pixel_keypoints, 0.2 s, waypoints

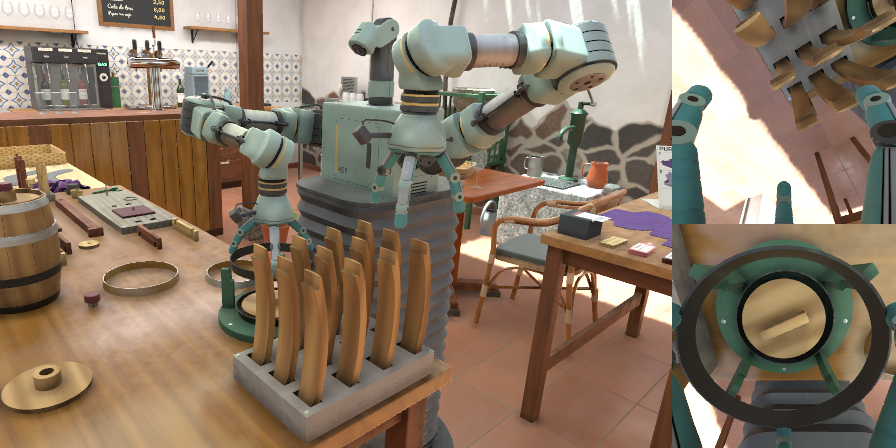R -138 79 1104, -3 96 29, -18 -29 94, 142, tips 0 -98 135, 86 49 136, -86 50 136. L 123 -29 823, -3 95 30, -65 -25 72, 142, tips 0 82 147, 71 -41 147, -71 -41 147. Base. Camera 545, 3 -95 -30

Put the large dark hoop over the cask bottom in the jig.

R436473500439573500434533500t500523509i467481513m534479514 L580362500539457500614490500 B500500500
